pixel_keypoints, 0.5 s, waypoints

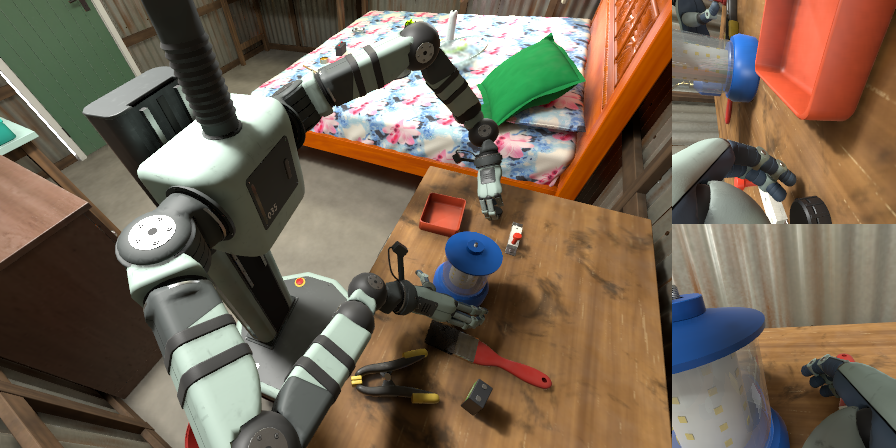R 238 138 620, 61 -11 78, 73 47 -51, 81, tips 13 -31 89, 18 110 90, 3 110 90, -10 111 88. L 422 -41 803, 53 69 50, 39 -72 58, 43, tips 13 -12 105, 20 -69 106, 5 -67 105, -8 -35 50. Base. Camera 1398, -10 -66 -75

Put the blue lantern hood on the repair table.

R592626499592577499636619499t500500500i500500500m500500500r500500500 L655407257653454316661481308t500499500i500502500m501499500r500501505 B500500500
